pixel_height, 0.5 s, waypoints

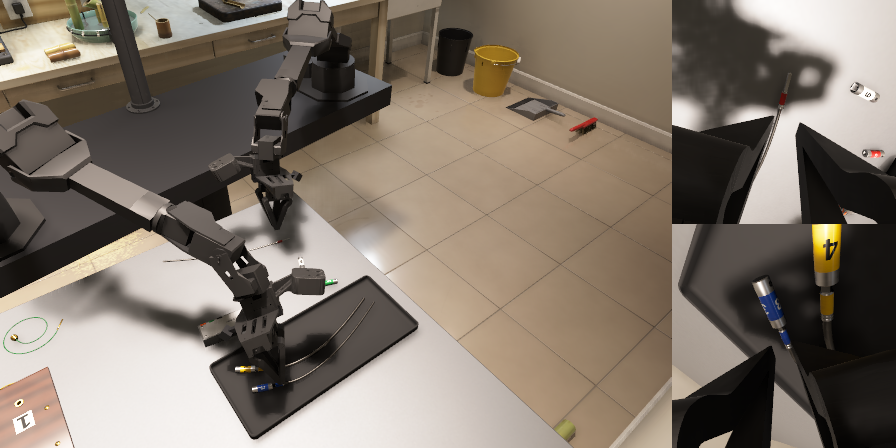R -74 631 369, 35 83 -43, -12 49 86, 13. L -115 610 683, -2 95 -31, 39 -28 -88, 17. Camera 659, 1 67 74, 100 -1 0

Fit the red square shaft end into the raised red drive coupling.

R276357059501500502501 L274232025500500500500
